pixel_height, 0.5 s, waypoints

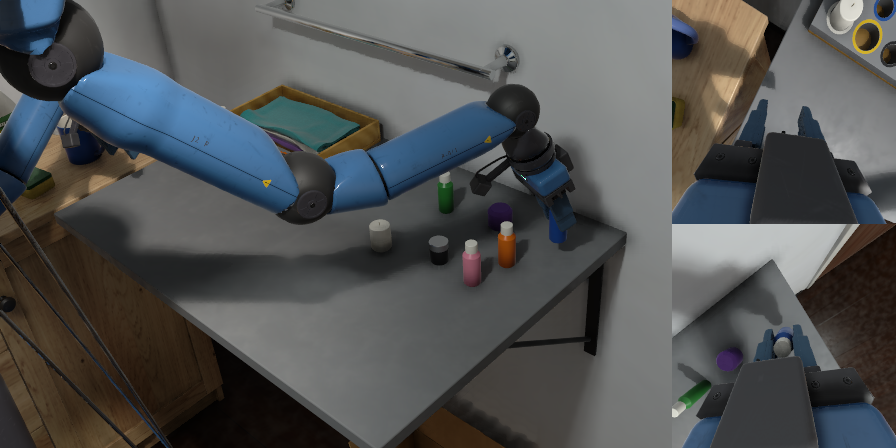R 262 764 1070, 35 93 13, 34 0 -94, 27. L -513 754 1424, 18 93 33, 88 0 -48, 46. Base. Camera 846, -7 57 82, 99 12 0

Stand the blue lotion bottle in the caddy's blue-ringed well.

R529176138500490500494 L122147092 B500500500
